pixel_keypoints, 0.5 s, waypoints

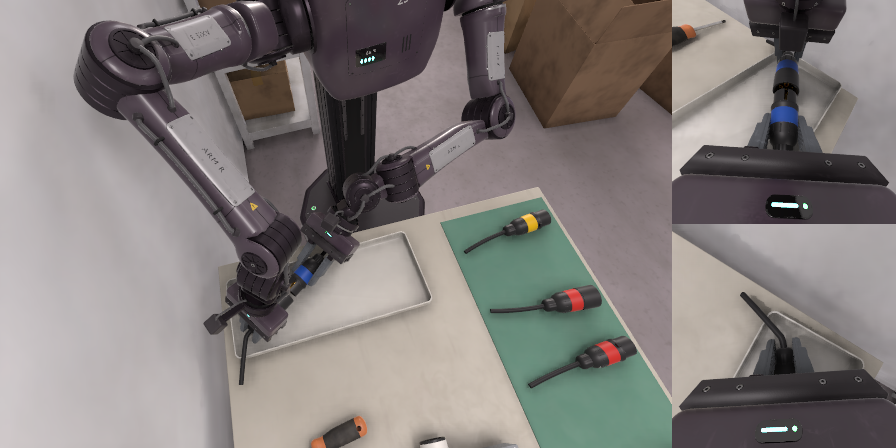R -167 212 724, -26 64 72, -76 -60 26, 23. L -64 104 771, -55 80 25, -75 -60 27, 35. Camera 757, -7 -48 -87

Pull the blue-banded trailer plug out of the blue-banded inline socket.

R421616510419665513412655504 L507495489472560484478568496
